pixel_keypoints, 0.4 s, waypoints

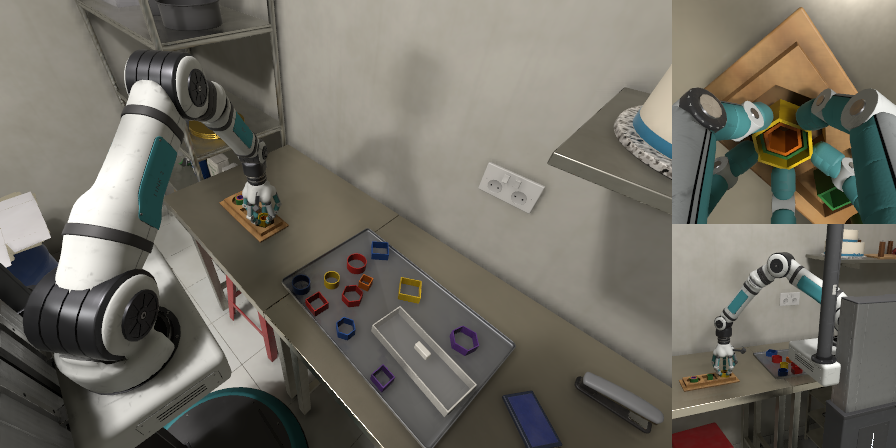R -247 -27 1106, -2 72 69, -67 -52 53, 38, tips 0 -26 146, 26 -8 145, 16 23 146, -16 22 146, -25 -8 147. Base. Camera 1595, 3 -72 -69

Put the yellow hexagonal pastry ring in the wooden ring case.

R422447504431493507424484500t500504499i496501499m495494497r505495497l505502497 B500500500
